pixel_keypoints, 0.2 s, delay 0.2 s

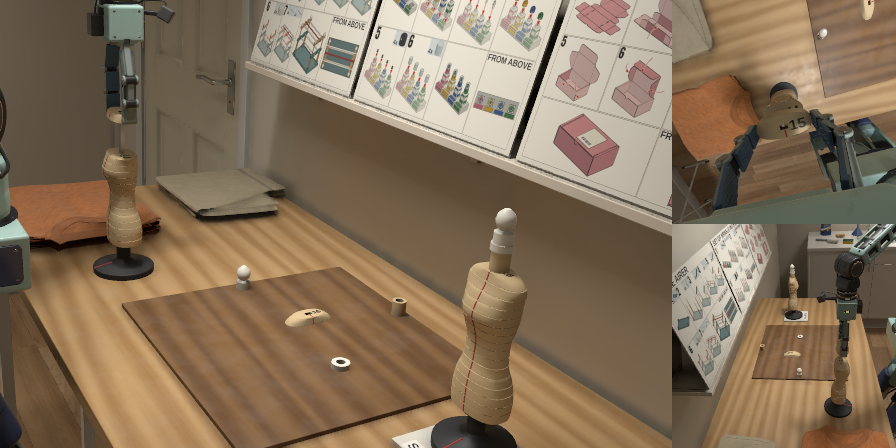R -382 -205 1472, -6 94 34, 50 32 -80, 87. Base. Camera 634, 7 -94 -33

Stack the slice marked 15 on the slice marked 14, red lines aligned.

R284231502278324501295343504 B500500500
